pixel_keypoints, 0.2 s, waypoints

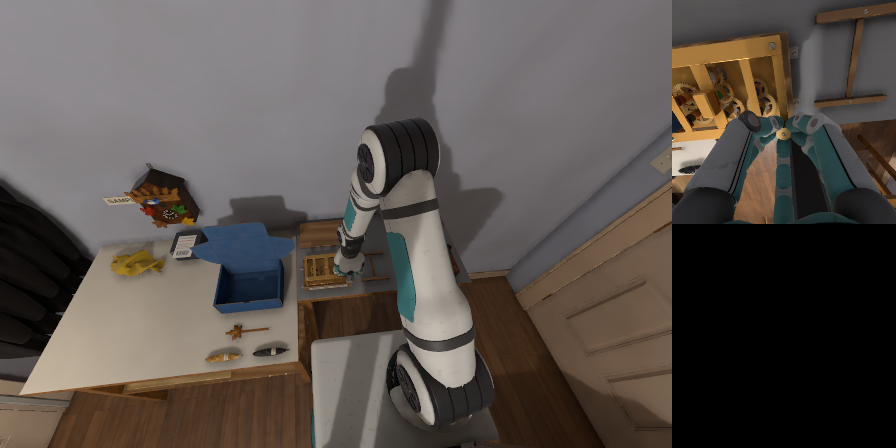R 46 185 958, 0 62 79, 59 63 -50, 17, tips 0 -15 146, 14 -2 146, 11 11 147, -11 14 147, -14 -10 146. Base. Camera 1829, 0 -62 -78

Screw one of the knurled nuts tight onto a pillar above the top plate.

R512547499507565502515578497t500493500i507496500m501506499r499504500l495502500 B500500500
